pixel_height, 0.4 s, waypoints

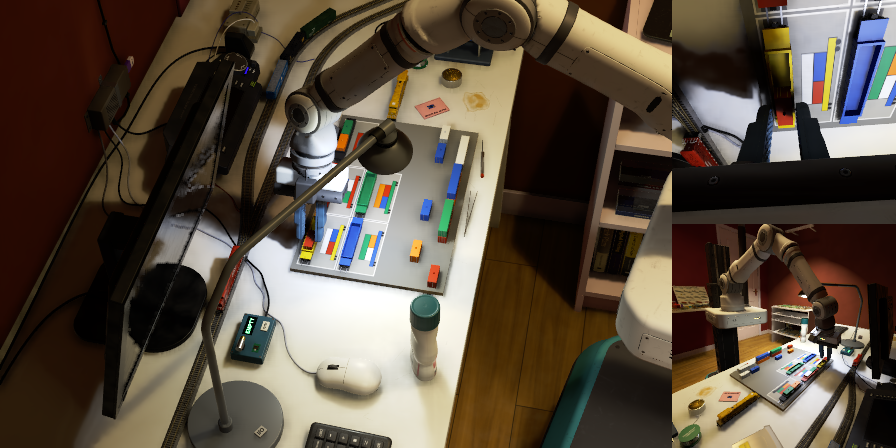R -96 1379 1212, -7 95 -30, 97 0 -23, 21. Base. Camera 1421, -3 75 66, 100 4 0

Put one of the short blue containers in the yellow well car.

R320217068502500499500
